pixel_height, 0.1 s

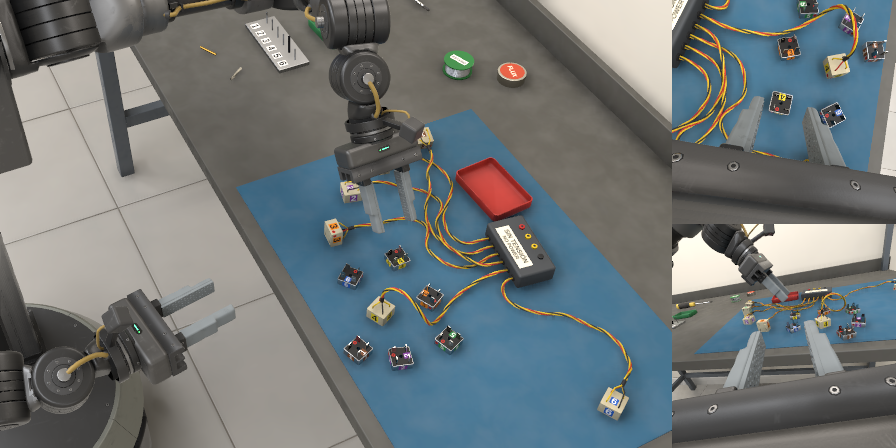R -118 960 719, 81 -1 58, 58 -5 -81, 43. L 120 988 896, 27 82 -51, -88 -1 -48, 43. Camera 1061, 3 75 67, 100 -4 0

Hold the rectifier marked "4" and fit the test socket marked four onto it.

R214300101500500500500 L394225061500501499500
